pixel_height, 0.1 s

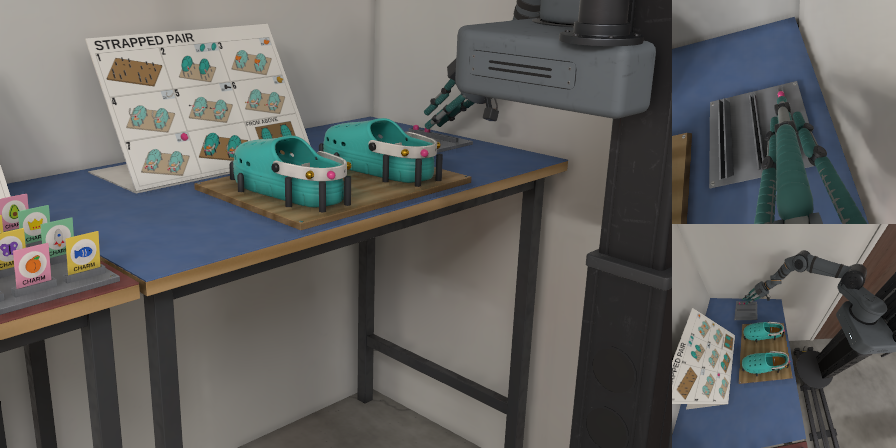R 223 397 1920, -50 65 57, 43 -38 81, 29. Base. Camera 449, 0 32 95, 100 0 0

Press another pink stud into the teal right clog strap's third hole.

R430121042501500501500
